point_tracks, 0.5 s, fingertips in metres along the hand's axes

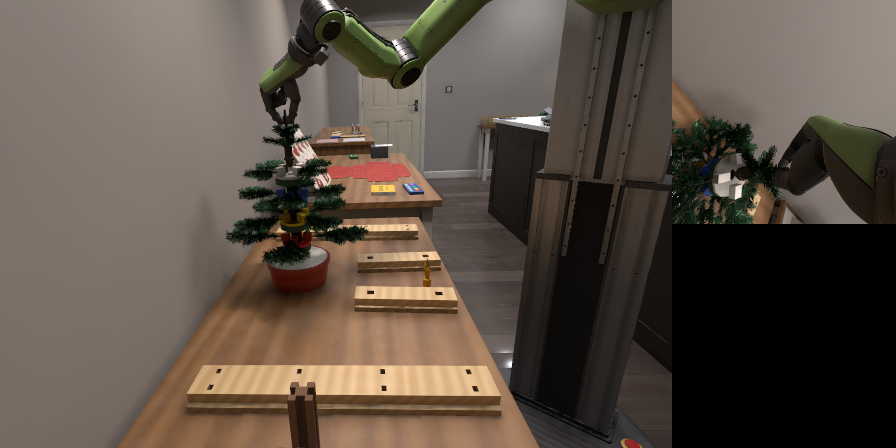R -114 -234 823, 8 67 74, -100 4 6, 1, tips 16 35 124, 16 57 125, 6 45 62, -10 43 56. Base. Camera 1170, -5 -94 -32
0: (272.9, 64.4, 0.734)
1: (288.4, 117.4, 0.822)
2: (279.1, 118.0, 0.824)
3 thumb: (0.016, 0.035, 0.124)
4 index: (0.016, 0.057, 0.125)
5 middle: (0.006, 0.045, 0.062)
6 ring: (-0.010, 0.043, 0.056)
base: (0.000, 0.000, 0.000)

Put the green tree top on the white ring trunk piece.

0: (274.1, 75.3, 0.744)
1: (289.2, 127.0, 0.830)
2: (280.2, 127.5, 0.832)
3 thumb: (0.017, 0.045, 0.121)
4 index: (0.017, 0.049, 0.122)
6 ring: (-0.010, 0.042, 0.056)
